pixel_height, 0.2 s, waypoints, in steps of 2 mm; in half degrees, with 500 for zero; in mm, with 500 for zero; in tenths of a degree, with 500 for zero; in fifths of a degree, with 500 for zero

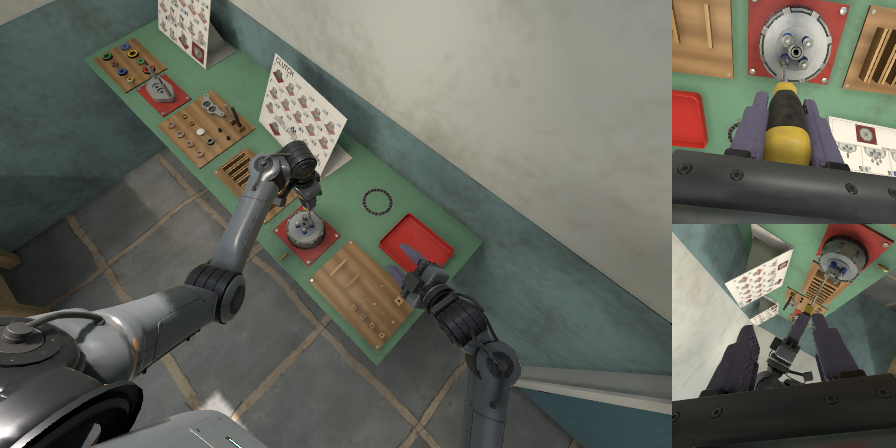R 153 703 208, -38 54 75, -44 61 -66, 52. L -86 802 417, 1 100 1, -67 0 75, 31. Base. Head 31 67. Camera 1837, 0 92 39, 100 0 0

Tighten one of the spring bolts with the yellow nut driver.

R399258567500500500500 L306199518501557501469 B500500500 E499500
